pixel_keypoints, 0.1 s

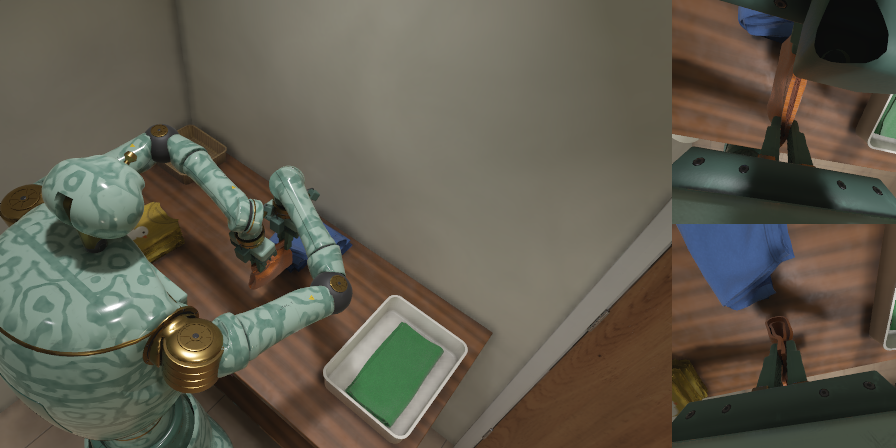R -135 51 1322, -10 71 70, 79 48 -38, 9. L -198 104 1267, 1 59 81, 79 49 -37, 11. Base. Camera 1249, 10 -65 -75

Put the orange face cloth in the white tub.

R451475494448522493453528495 L416518494426562495420555493
